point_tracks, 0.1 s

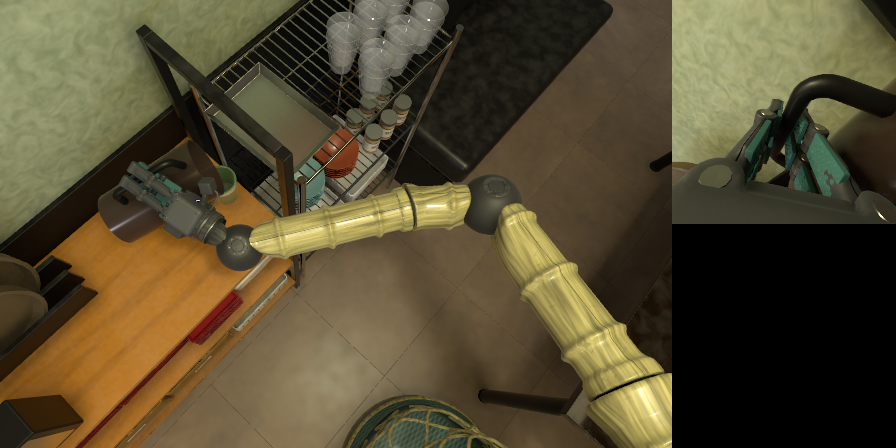R -368 -86 861, -83 -56 1, 9 -11 99, 15. Camera 938, 6 -30 -95
0: (190.2, 213.2, 0.860)
1: (132.1, 177.0, 0.844)
2: (141.7, 176.8, 0.879)

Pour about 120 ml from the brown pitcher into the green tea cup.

0: (192.0, 211.8, 0.859)
1: (135.8, 174.9, 0.848)
2: (141.2, 174.9, 0.868)
